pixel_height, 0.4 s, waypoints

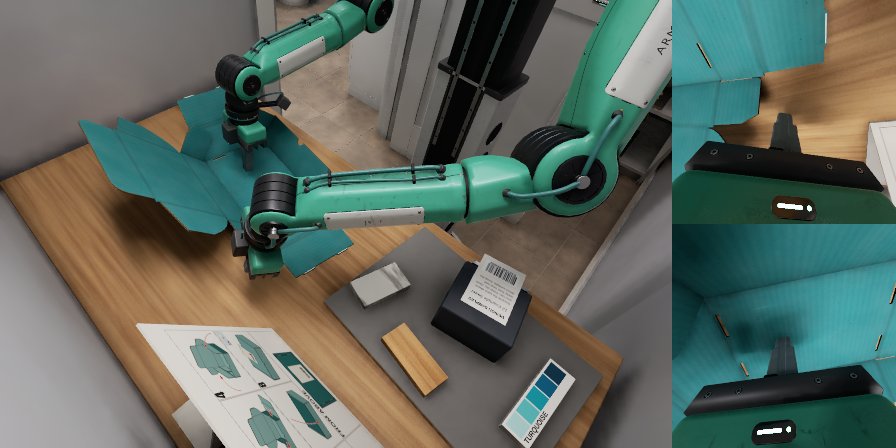R -167 626 660, -2 99 -12, 60 -8 -80, 0. L -120 605 373, -30 95 11, 25 19 -95, 0. Base. Camera 642, 5 78 62, 100 -6 0

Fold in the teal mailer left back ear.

R248167003500500500500 L241251032506509517501 B500500500
